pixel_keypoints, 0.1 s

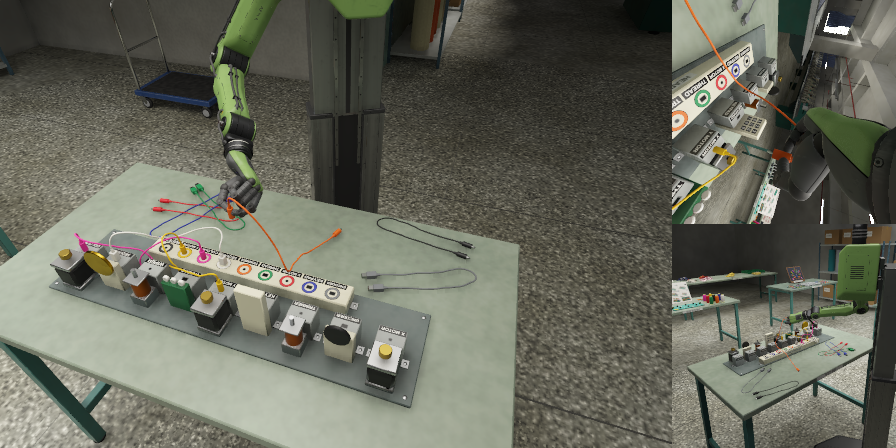R -233 -21 889, -48 83 -30, 85 34 -41, 2, tips 19 34 106, 18 57 108, 6 45 62, -10 43 55. Base. Camera 796, -1 -75 -66

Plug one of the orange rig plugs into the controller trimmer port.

R420419500388481495393485498t500508496i501493496m500500500r500499501 B500500500
